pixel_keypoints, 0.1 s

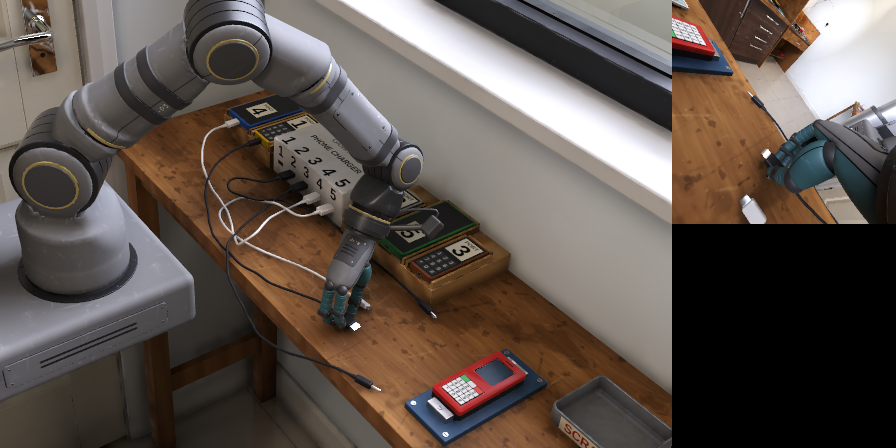R 12 122 1288, -5 80 60, -59 46 -66, 10, tips 15 29 104, 17 52 105, 4 50 104. Base. Camera 1689, 5 -80 -60

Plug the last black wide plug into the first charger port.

R512482481511585480503597484t501523490i500483493m500492497 B500500500
